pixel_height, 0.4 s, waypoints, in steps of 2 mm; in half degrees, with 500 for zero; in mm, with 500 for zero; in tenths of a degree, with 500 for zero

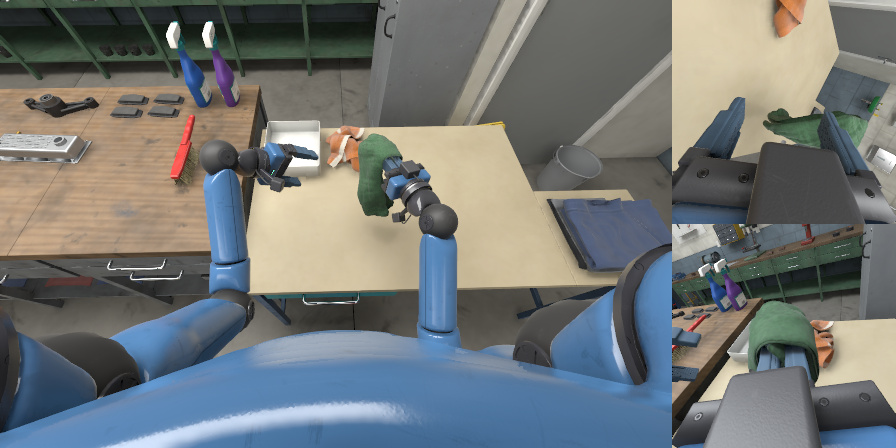R 124 501 470, -38 12 92, 92 10 37, 8. L -86 549 470, 68 61 40, 54 -79 29, 85. Base. Camera 1596, 0 88 48, 100 0 0

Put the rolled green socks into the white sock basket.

R380159542476496551497 L301168526494495499500 B500500500
